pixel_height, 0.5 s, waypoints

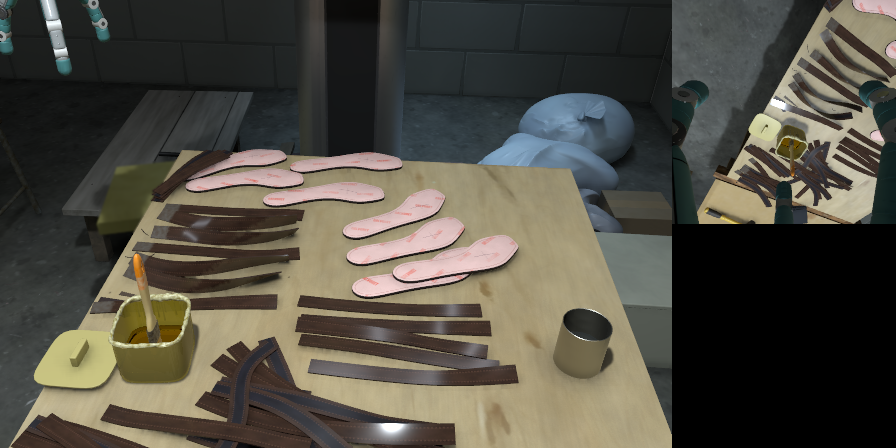R -403 325 920, 0 100 -1, 100 0 -9, 140, tips 0 -78 147, 68 39 147, -68 39 147. Camera 704, 0 57 82, 100 0 0

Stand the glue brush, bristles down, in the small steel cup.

R079063383482477507466t500514500i483490500m517490500
